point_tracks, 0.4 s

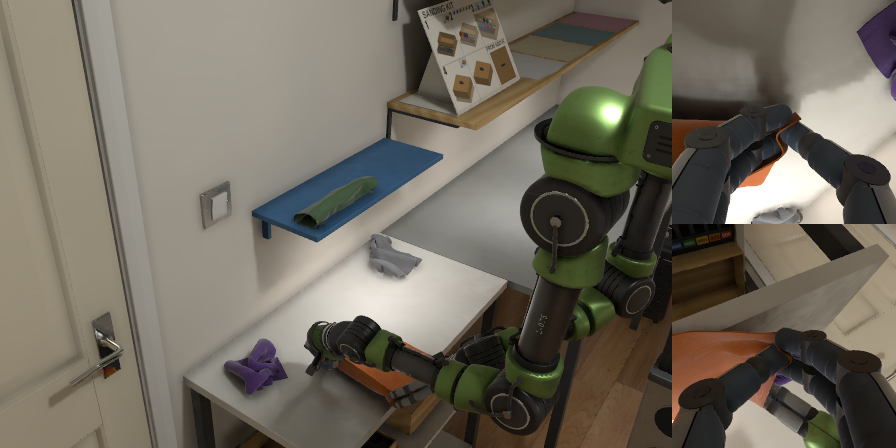R 136 377 1443, -83 49 26, -30 -1 -95, 0, tips 0 -5 146, 12 3 147, -12 3 147. L -31 313 1545, -9 51 86, -85 -48 20, 0, tips 0 5 146, 12 -3 147, -12 -5 148. Camera 1093, 1 -87 -50
0: (445.8, 372.4, 1.412)
1: (398.5, 395.5, 1.452)
2: (396.6, 397.7, 1.433)
3: (0.000, -0.005, 0.146)
4: (0.012, 0.003, 0.147)
5: (-0.012, 0.003, 0.147)
10: (325.5, 339.1, 1.442)
11: (317.8, 355.4, 1.547)
12: (325.1, 359.9, 1.543)
13: (0.000, 0.005, 0.146)
14: (0.012, -0.003, 0.147)
15: (-0.012, -0.005, 0.148)

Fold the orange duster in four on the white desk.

0: (454.6, 360.5, 1.424)
1: (407.0, 381.8, 1.467)
2: (405.0, 383.9, 1.448)
3: (0.000, 0.008, 0.139)
4: (0.012, -0.008, 0.142)
5: (-0.012, -0.007, 0.142)
10: (337.6, 324.6, 1.461)
11: (326.7, 341.6, 1.565)
12: (333.6, 346.6, 1.561)
13: (0.000, -0.007, 0.140)
14: (0.012, 0.007, 0.142)
15: (-0.012, 0.007, 0.143)
